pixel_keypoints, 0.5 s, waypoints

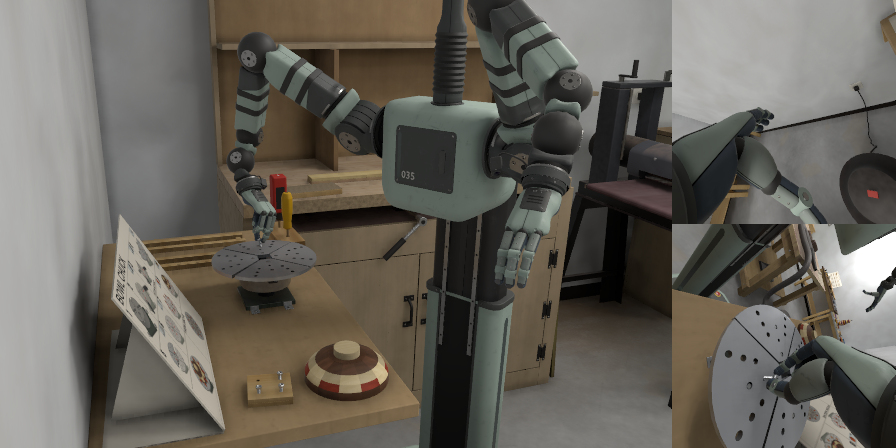R -186 34 1537, -15 98 13, 75 20 -63, 2, tips 13 28 104, 13 47 105, 5 37 58, -8 35 51. L 255 65 871, 0 95 32, 52 -27 81, 81, tips 13 31 88, 18 -110 90, 4 -111 90, -11 -111 88. Base. Camera 654, 1 -95 -32

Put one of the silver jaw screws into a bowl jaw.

R431451499423520497427522500t500504499i501496499m500500500r500500500 L688445500t500500500i500500500m500501500r500500500 B500500500
